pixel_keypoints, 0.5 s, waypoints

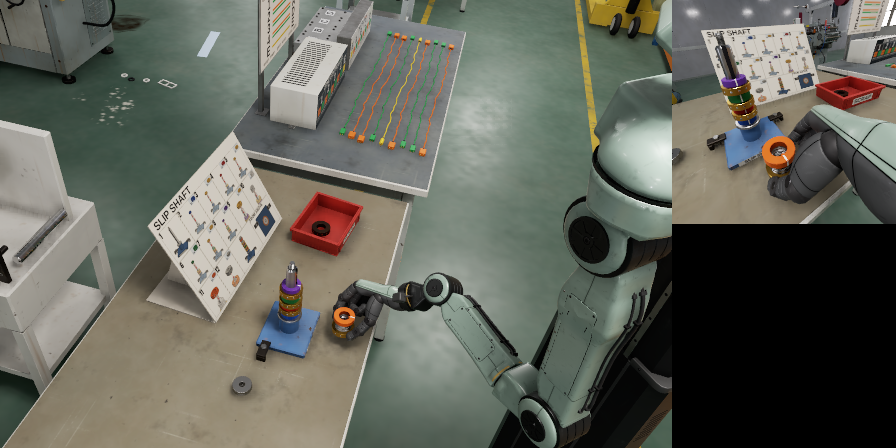R 20 236 1425, -62 75 25, -48 -61 63, 30, tips 19 21 148, 19 88 150, 8 53 81, -13 49 73. Base. Camera 1967, 8 -75 -66

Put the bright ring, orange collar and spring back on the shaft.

R532538448502604451495589445t503522496i503478495m500501495r500502496 B500500500
